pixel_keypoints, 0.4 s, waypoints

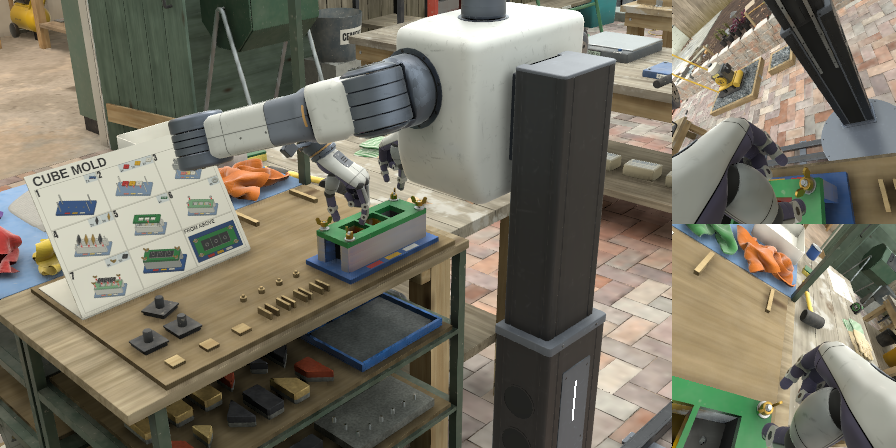R 130 -99 1947, 3 91 41, -48 -35 81, 26, tips 15 19 124, 15 75 126, 7 44 74, -10 41 66, -21 39 59. L 27 -14 1770, 4 91 41, -93 -11 35, 25, tips 15 -19 125, 15 -75 126, 6 -44 75, -10 -40 66, -21 -39 60. Base. Camera 861, -4 -91 -41

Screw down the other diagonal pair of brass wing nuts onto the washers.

R568358486577437489558431484t500498500i500501500m500500500r500500500l500500500 L503404507493487501517484513t500503500i500498500m500500500r500500500l500500500 B500501500
